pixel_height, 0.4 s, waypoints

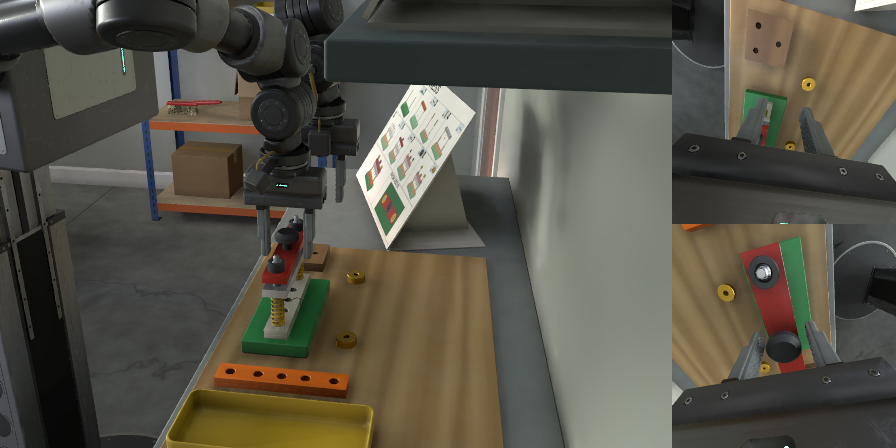R -70 452 947, 0 100 0, -99 0 15, 52. L -18 419 1083, 0 100 0, 99 0 -15, 42. Base. Camera 588, 0 40 92, 100 -1 0

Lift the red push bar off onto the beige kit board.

R286247135500500500476 L322192169 B500500500
